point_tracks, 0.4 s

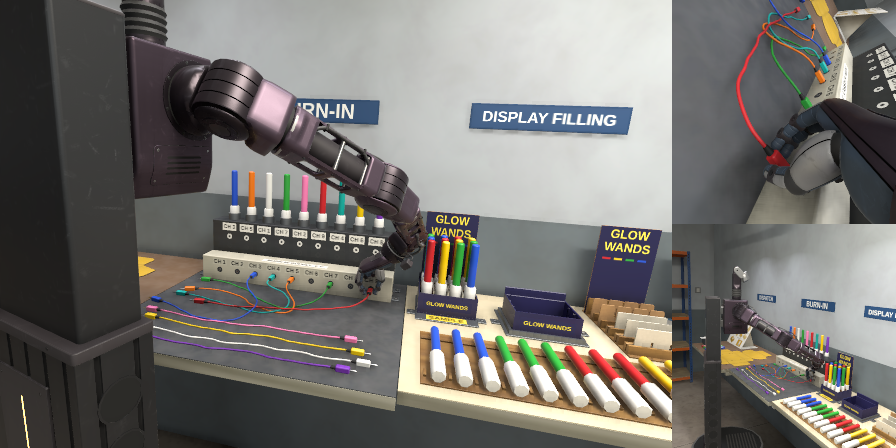R 93 181 1014, 0 91 42, -98 -8 17, 15, tips 14 26 104, 21 54 105, 8 53 105, -8 36 47, -18 35 43. Base. Camera 421, 5 -98 -20
0: (371.0, 250.7, 0.963)
1: (375.4, 289.9, 1.011)
2: (362.7, 288.4, 1.017)
3: (0.014, 0.026, 0.104)
4: (0.021, 0.054, 0.105)
5: (0.008, 0.053, 0.105)
6: (-0.008, 0.036, 0.047)
7: (-0.018, 0.035, 0.043)
base: (0.000, 0.000, 0.000)

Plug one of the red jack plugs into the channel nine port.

0: (370.3, 252.5, 0.957)
1: (375.1, 291.8, 1.005)
2: (361.6, 290.0, 1.012)
3: (0.013, 0.025, 0.104)
5: (0.006, 0.054, 0.105)
6: (-0.008, 0.034, 0.052)
7: (-0.018, 0.033, 0.047)
